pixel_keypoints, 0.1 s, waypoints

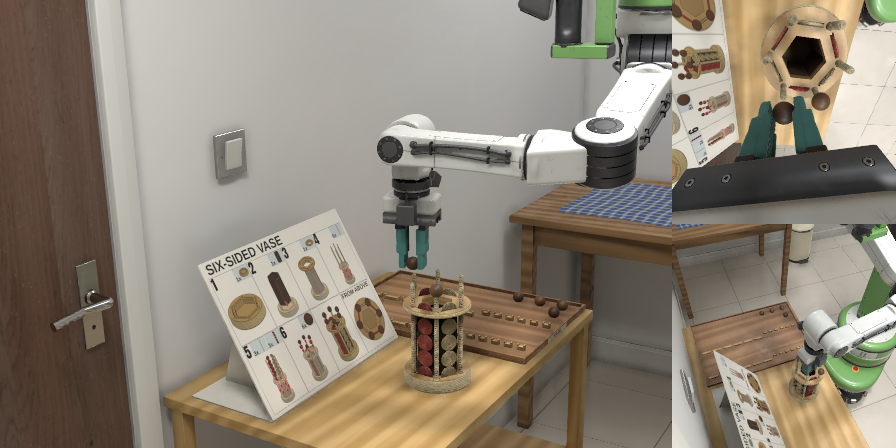R 138 66 1644, 4 96 28, 94 6 -34, 23. Base. Camera 774, -3 -96 -28

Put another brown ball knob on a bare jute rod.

R574457499565551499585554500 B500500500
